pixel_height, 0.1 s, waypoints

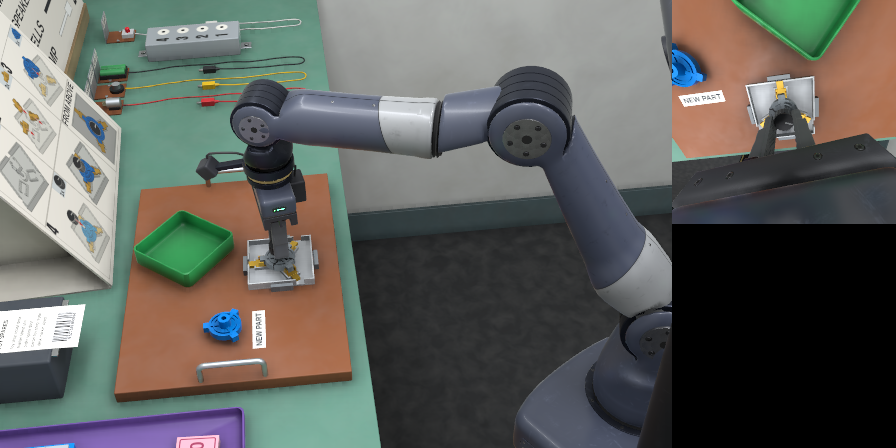R -123 868 980, 1 100 0, -24 0 97, 26. Base. Camera 934, -3 65 76, 100 5 0

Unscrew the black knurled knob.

R277241065500466500490 B501500500
